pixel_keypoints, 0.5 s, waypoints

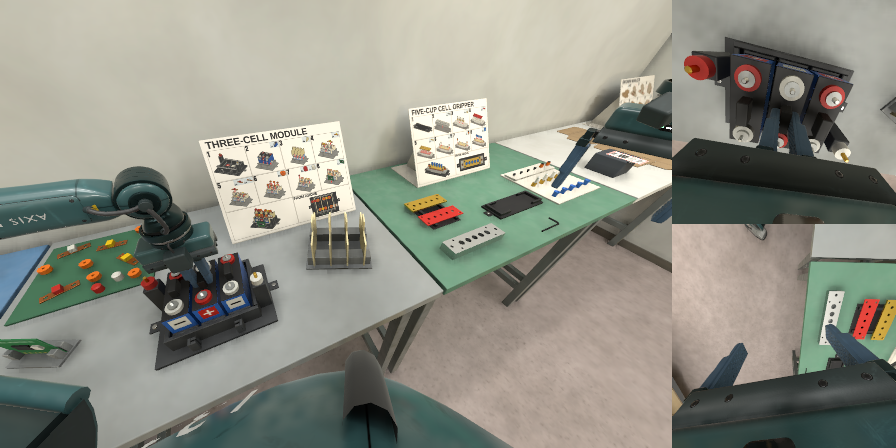R 427 -46 354, 1 76 65, -63 -51 59, 110. L -276 112 461, 1 76 66, 91 -27 31, 14. Base. Camera 495, 0 -75 -66

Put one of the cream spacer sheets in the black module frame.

R843333499 L338515496378572501354584493
